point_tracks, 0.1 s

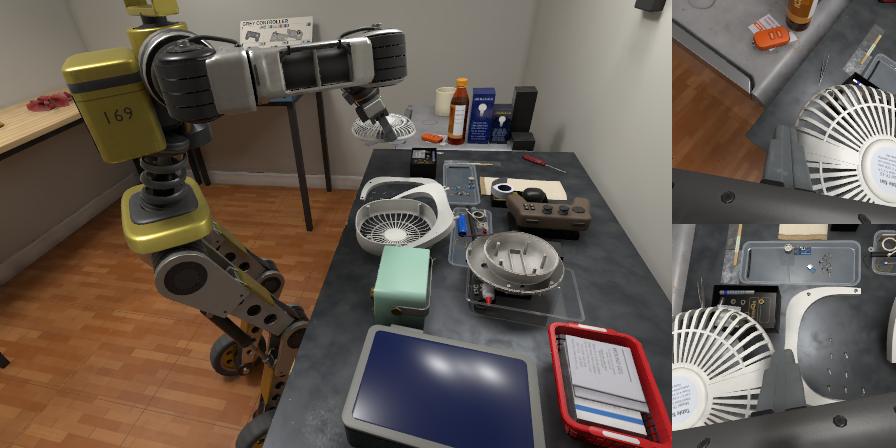R 149 -234 985, 55 68 48, 4 56 -83, 0. L 123 -342 1140, 63 56 54, 20 55 -81, 0. Base. Camera 1271, -8 -82 -57
0: (368.0, 96.7, 0.927)
1: (390.4, 133.5, 0.993)
2: (391.7, 136.1, 0.976)
10: (351.6, 82.0, 1.076)
11: (375.9, 113.0, 1.132)
12: (374.1, 110.9, 1.149)
base: (0.000, 0.000, 0.000)

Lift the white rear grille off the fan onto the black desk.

0: (366.5, 100.4, 0.970)
1: (388.3, 135.0, 1.037)
2: (389.5, 137.8, 1.020)
10: (352.6, 86.4, 1.114)
11: (376.4, 116.4, 1.168)
12: (374.8, 114.4, 1.185)
base: (0.000, 0.000, 0.001)
